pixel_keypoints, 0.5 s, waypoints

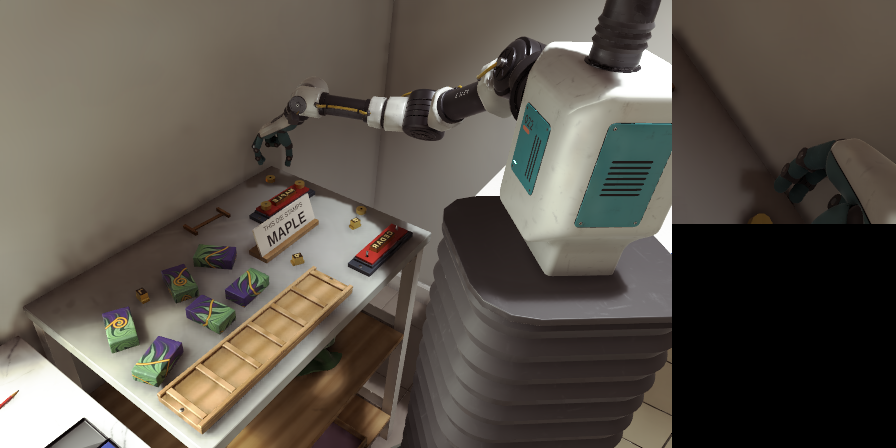R -168 -174 1474, -1 82 57, -97 -14 18, 59, tips 15 10 124, 24 83 126, 6 84 126, -10 41 66, -21 39 60. Base. Camera 1654, 4 -82 -58

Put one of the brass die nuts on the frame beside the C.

R431363526447426520420415531t500499500i500500500m500500500r500500499l500500500 B500500500
